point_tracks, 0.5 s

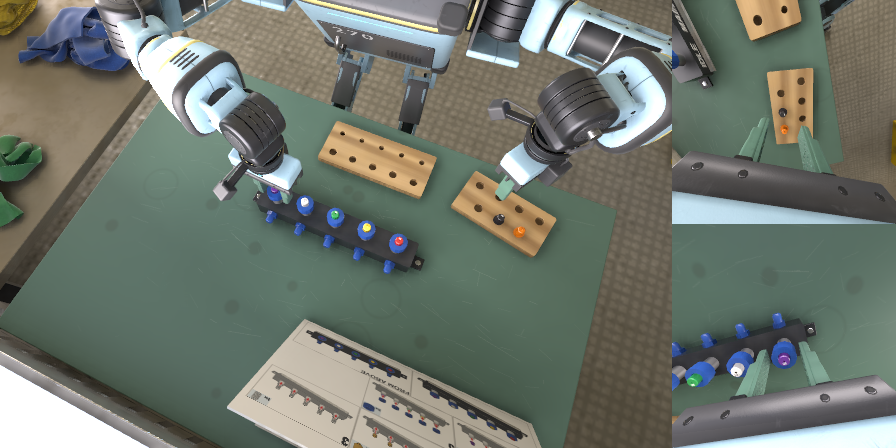R -114 -62 784, 2 37 93, -89 -42 18, 41. L 303 -67 709, 2 37 93, 82 -54 19, 41. Base. Camera 1628, -1 -37 -93
0: (263.0, 157.0, 0.672)
1: (288.6, 196.5, 0.778)
2: (260.3, 183.4, 0.790)
10: (544.4, 145.1, 0.598)
11: (526.4, 174.0, 0.715)
12: (499.8, 192.8, 0.703)
base: (0.000, 0.000, 0.000)

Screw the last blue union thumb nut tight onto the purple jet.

0: (263.0, 157.0, 0.672)
1: (283.9, 194.3, 0.780)
2: (264.7, 185.5, 0.787)
10: (544.5, 145.0, 0.597)
11: (526.5, 173.9, 0.715)
12: (499.8, 192.7, 0.703)
